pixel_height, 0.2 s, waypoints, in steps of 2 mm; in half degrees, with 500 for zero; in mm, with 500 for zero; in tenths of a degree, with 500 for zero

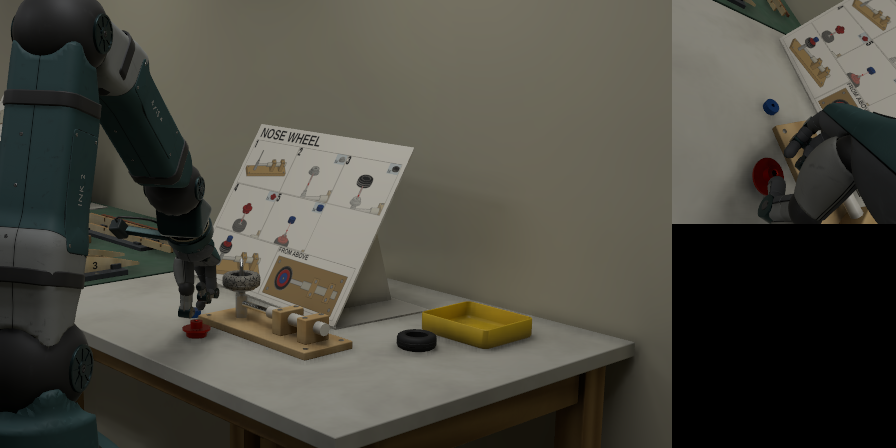R -195 433 1573, 0 100 0, 25 0 97, 15, tips 17 26 106, 17 68 108, 7 44 74. Base. Camera 1314, 0 18 98, 100 -2 0

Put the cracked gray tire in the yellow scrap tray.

R196311443500500500501t500500500i500500500m500500500 B500500500
